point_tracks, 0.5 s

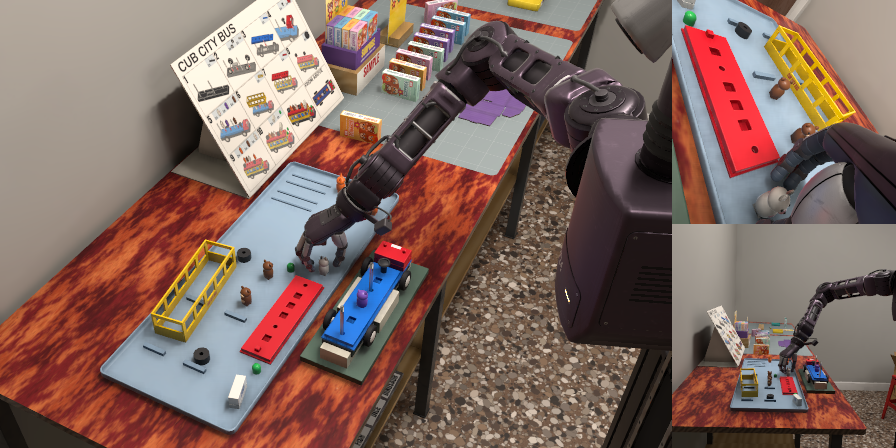R -21 68 1372, -1 75 66, -99 8 -10, 31, tips 13 18 105, 20 61 106, 5 62 105, -8 34 55, -18 32 50. Base. Camera 987, 0 -75 -66
0: (322.5, 209.6, 1.293)
1: (337.2, 260.2, 1.375)
2: (308.5, 262.6, 1.370)
3: (0.013, 0.018, 0.105)
4: (0.020, 0.061, 0.106)
5: (0.005, 0.062, 0.105)
6: (-0.008, 0.034, 0.055)
7: (-0.018, 0.032, 0.050)
base: (0.000, 0.000, 0.000)

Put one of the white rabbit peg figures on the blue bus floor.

0: (322.9, 212.6, 1.297)
1: (334.6, 263.0, 1.379)
2: (311.7, 265.0, 1.374)
3: (0.013, 0.024, 0.105)
4: (0.020, 0.055, 0.106)
5: (0.005, 0.058, 0.106)
7: (-0.017, 0.032, 0.049)
